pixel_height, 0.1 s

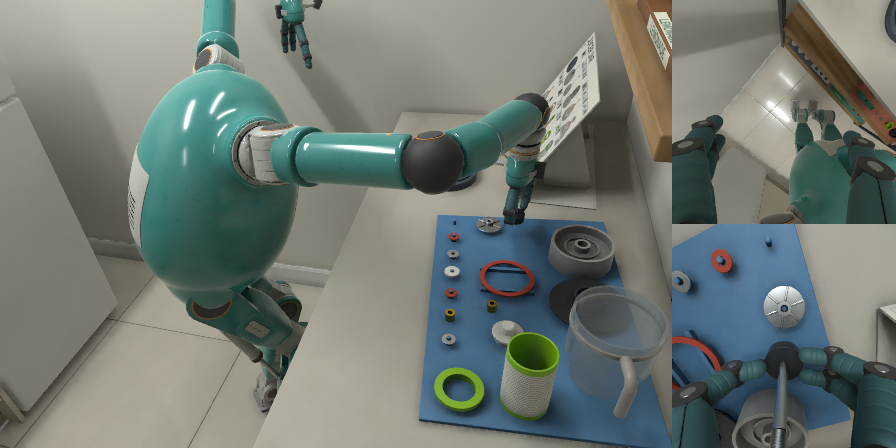R 314 702 918, -1 100 0, 50 1 87, 31, tips 0 -26 130, 12 22 131, -12 23 131. L -147 489 1407, 0 100 0, 40 0 -92, 126, tips 0 75 145, 12 -74 147, -12 -74 147. Base. Camera 767, -6 60 80, 100 9 0

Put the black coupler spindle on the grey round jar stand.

R501197075499501500485t500510495i500492496m500491496 L297053278 B500500500
